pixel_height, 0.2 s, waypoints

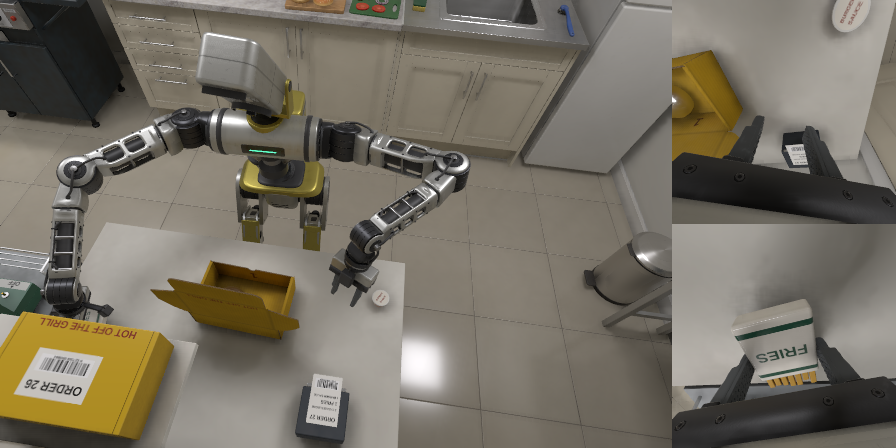R -670 1067 373, -26 97 -3, 11 0 -99, 74. L 55 936 408, -20 94 -28, 82 0 -57, 50. Base. Camera 1118, 3 83 56, 100 -4 0

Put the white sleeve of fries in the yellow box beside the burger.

R098310065500486500498 L343294181 B500500500
